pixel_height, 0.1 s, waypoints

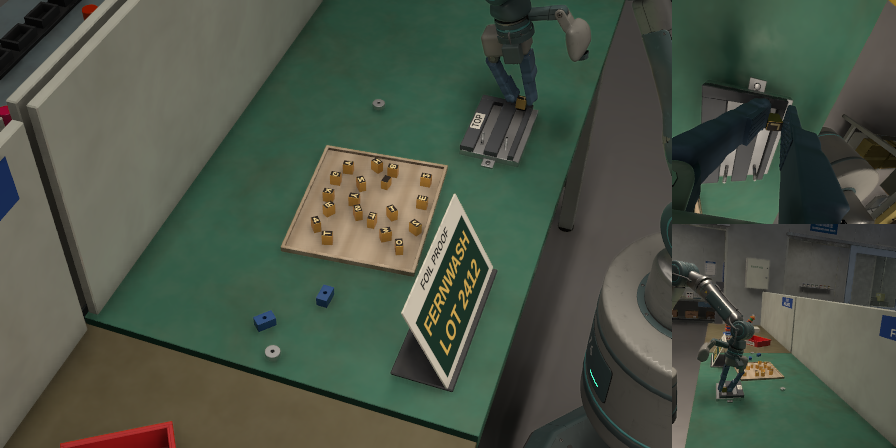R 334 1174 1525, 26 96 -11, 90 -28 -34, 18. Base. Camera 1225, -2 70 71, 100 3 0

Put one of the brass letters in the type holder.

R526099042499501500492 B501501500
